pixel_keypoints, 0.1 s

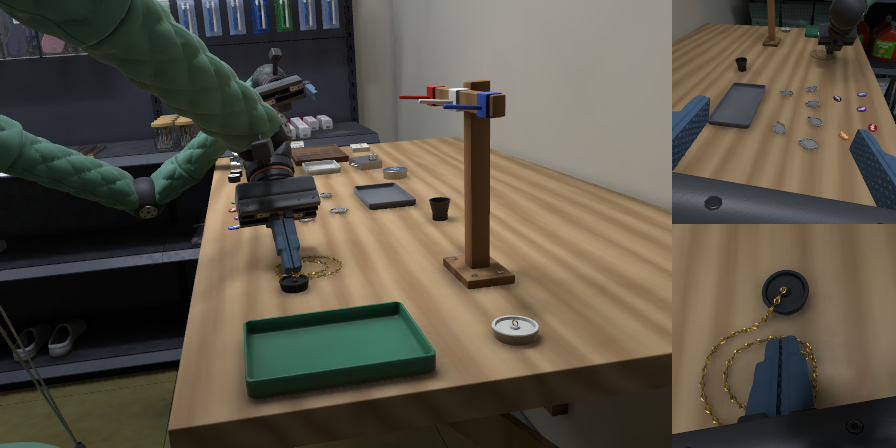R -60 52 800, 24 88 -41, -95 14 -26, 1. L -104 -274 1356, 32 44 -84, -92 34 -18, 110. Camera 281, -7 -96 -27

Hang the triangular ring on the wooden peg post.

R437443501464554501445558499 L441300500427332500480306500
